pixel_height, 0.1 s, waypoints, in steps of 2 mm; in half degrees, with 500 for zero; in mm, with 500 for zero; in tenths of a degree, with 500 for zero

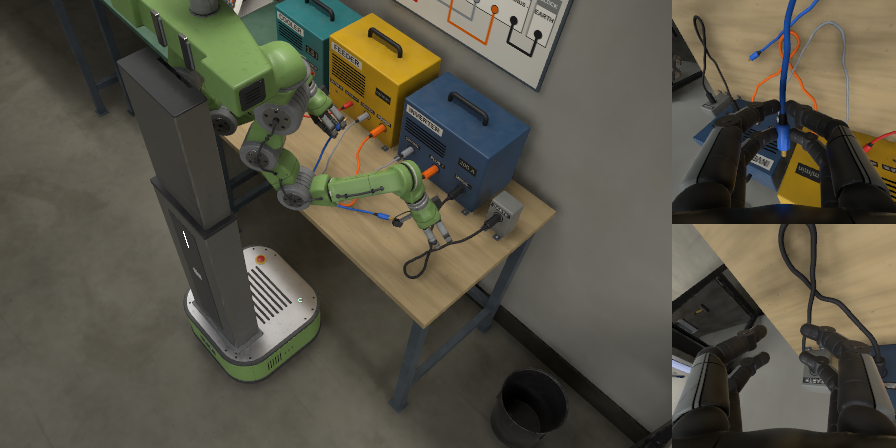R 311 1367 958, 48 87 -10, -22 23 95, 36, tips 18 -26 147, 18 26 146, -18 26 146, -18 -26 146. L 15 1266 1274, 50 86 -8, -56 39 73, 3, tips 18 7 147, 18 -12 147, -18 -13 146, -18 13 146. Base. Camera 2337, 1 81 59, 100 -1 0

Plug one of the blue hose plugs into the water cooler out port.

R438235485500500500501t500499500i500500500m500500500r500500500 L334129535501501500497t500466477i500545467m500542471r500459472 B501509500
